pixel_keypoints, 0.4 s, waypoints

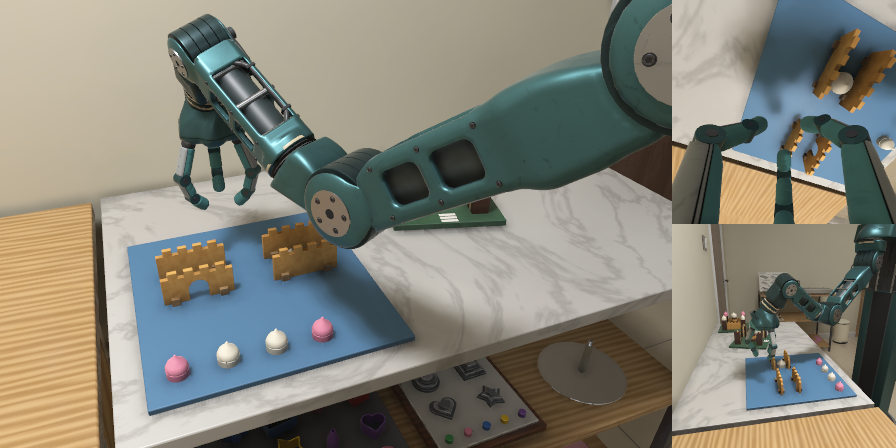R -176 -47 845, 1 85 52, 25 51 -83, 45, tips 0 -31 152, 27 16 153, -26 15 152. Base. Camera 514, 0 -85 -52

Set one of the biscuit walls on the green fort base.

R340386447350487448355516451t500500500i500500500m501500500 B500500500
